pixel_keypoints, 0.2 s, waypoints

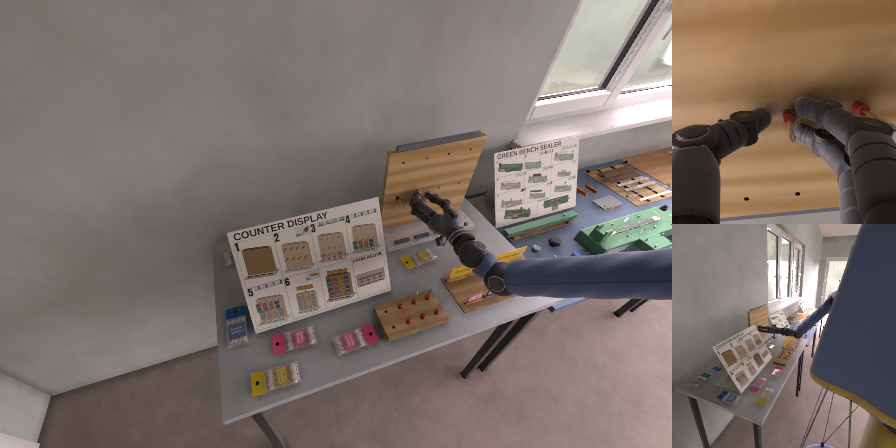R 294 -91 1017, -33 -67 67, -93 11 -36, 23, tips 0 -25 177, 15 20 178, -15 21 178. Base. Camera 1596, 0 -71 -70

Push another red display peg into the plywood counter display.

R612502479594466478586467483t500509497i500495498m500494498 B500500500
